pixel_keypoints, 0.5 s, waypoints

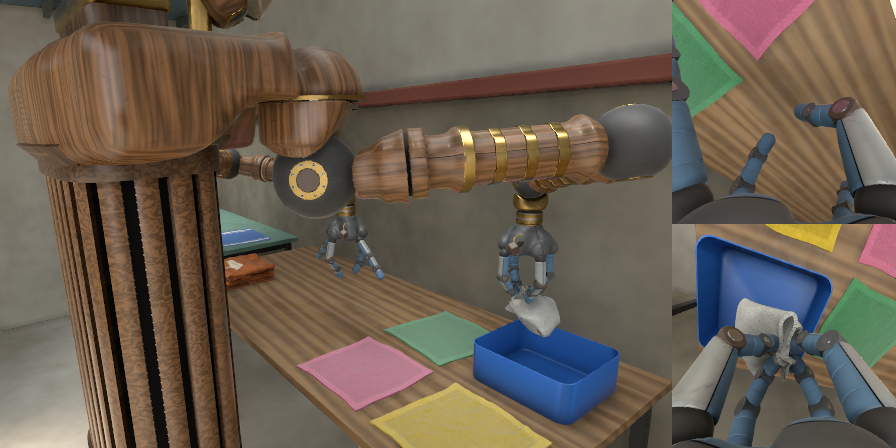R 466 174 1106, 3 98 22, -11 -21 97, 16, tips 0 -20 176, 14 0 174, 1 15 174, -16 1 174. L 37 146 1409, 3 98 22, -77 16 -62, 45, tips 0 32 179, 146 0 158, 0 -32 179, -146 0 157. Base. Camera 649, -4 -98 -22

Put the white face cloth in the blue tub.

R696595533695664539692658525t500514492i482500489m499482489r519499489 L510512500504570502517565498t500499500i499500500m500501500r500500500 B500500500
